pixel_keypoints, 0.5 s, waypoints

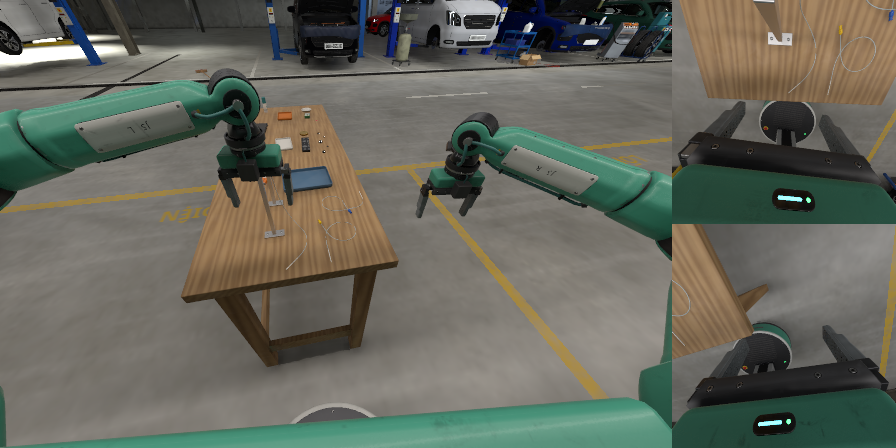R 283 -33 602, 0 72 69, 100 -4 4, 110. L -165 -54 506, 0 72 69, 100 -4 4, 110. Camera 535, 0 -72 -69

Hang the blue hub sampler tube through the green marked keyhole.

R606423534579480531604478527 L403390490
